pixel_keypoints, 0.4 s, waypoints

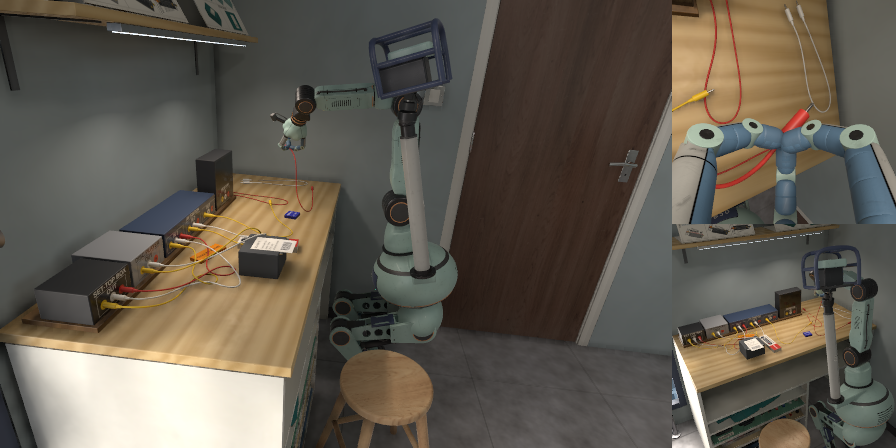R -187 -301 1567, -33 51 79, 69 -45 57, 0, tips 0 -9 133, 5 3 130, -7 6 134. Base. Camera 569, 7 -92 -39

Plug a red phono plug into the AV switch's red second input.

R450352447435387440441382448t500514489i486492488m518487482 B500500500
